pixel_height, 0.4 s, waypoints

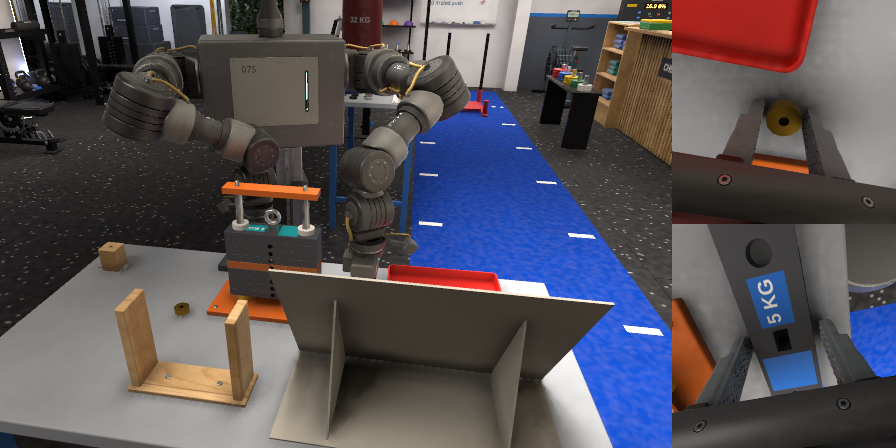R -170 576 961, 0 100 0, 16 0 99, 63. L 65 577 812, 0 100 0, -18 -1 -98, 36. Base. Camera 591, 1 44 90, 100 -1 0

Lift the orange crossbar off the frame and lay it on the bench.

R259238082500504500502 L363301016500500500507 B500500500
